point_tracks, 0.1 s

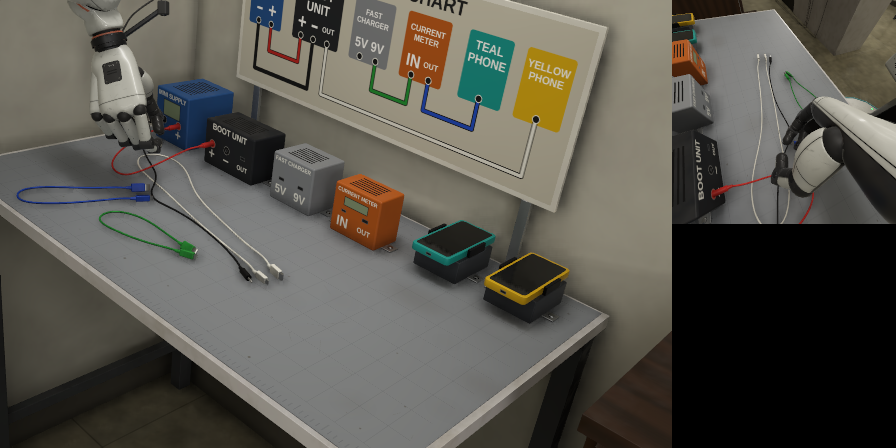R -344 -161 1554, 27 66 71, 7 72 -69, 7, tips 25 46 155, 25 88 157, 9 62 105, -14 57 94, -30 55 84. Base. Camera 674, 14 -89 -44
0: (130.4, 92.5, 1.469)
1: (158.8, 135.6, 1.563)
2: (157.6, 144.6, 1.544)
3: (0.025, 0.046, 0.155)
4: (0.025, 0.088, 0.157)
5: (0.009, 0.062, 0.105)
6: (-0.014, 0.057, 0.094)
7: (-0.030, 0.055, 0.084)
base: (0.000, 0.000, 0.000)

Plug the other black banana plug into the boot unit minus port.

0: (138.3, 97.9, 1.447)
1: (169.8, 144.1, 1.533)
2: (166.4, 153.0, 1.514)
4: (0.025, 0.087, 0.157)
5: (0.009, 0.062, 0.106)
6: (-0.014, 0.057, 0.093)
7: (-0.030, 0.056, 0.084)
